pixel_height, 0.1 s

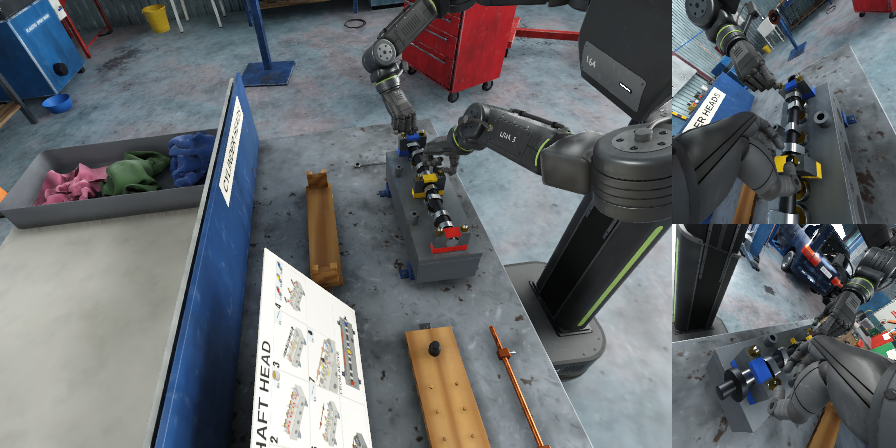R 133 577 863, 0 100 -1, 51 -1 -86, 11, tips 14 23 91, 15 56 91, 5 37 62, -9 34 55, -18 33 50. L 199 577 695, 0 100 0, 60 0 -80, 11, tips 15 -22 91, 14 -56 91, 5 -37 62, -8 -34 55, -18 -33 50. Base. Camera 773, -6 73 68, 100 9 0

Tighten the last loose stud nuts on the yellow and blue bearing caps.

R402133188500501500500t500500500i500500500m500500500r500500500l500500500 L439171188500502500499t501500500i500500500m500500500r500500500l500500500 B500500500
